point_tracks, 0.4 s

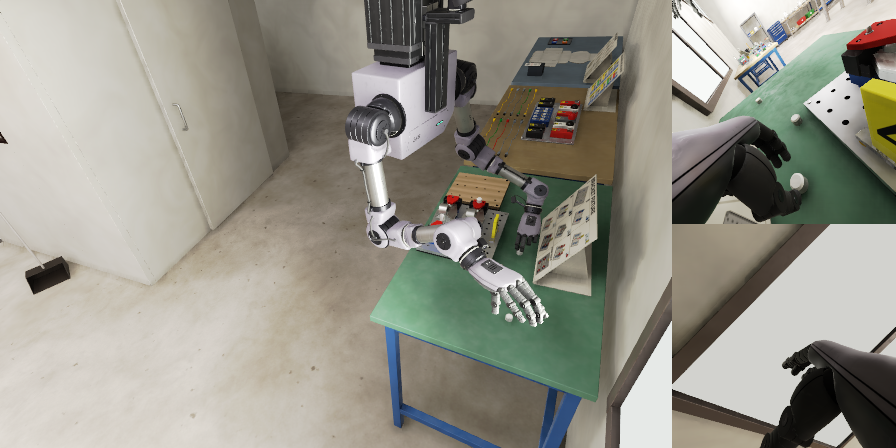R 413 202 892, 34 94 9, 47 -9 -88, 96, tips 15 -12 123, 26 105 124, 5 106 125, -16 106 122, -40 102 103. L 761 84 1604, 14 79 60, 50 -58 65, 38, tips 15 -21 124, 23 -73 125, 5 -73 125, -11 -40 66, -27 -38 59. Base. Camera 1152, -13 -79 -60
0: (499.9, 262.5, 0.881)
1: (494.4, 308.6, 0.943)
2: (539.2, 314.2, 0.841)
3: (0.015, -0.012, 0.123)
4: (0.026, 0.105, 0.124)
5: (0.005, 0.106, 0.125)
6: (-0.016, 0.106, 0.122)
7: (-0.040, 0.102, 0.103)
10: (524.5, 220.2, 1.532)
11: (521.2, 239.2, 1.622)
12: (518.6, 247.7, 1.585)
13: (0.015, -0.021, 0.124)
14: (0.023, -0.073, 0.125)
15: (0.005, -0.073, 0.125)
16: (-0.011, -0.040, 0.066)
17: (-0.027, -0.038, 0.059)
base: (0.000, 0.000, 0.000)

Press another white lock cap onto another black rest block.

10: (523.8, 224.5, 1.543)
11: (520.7, 243.1, 1.634)
12: (518.0, 251.7, 1.596)
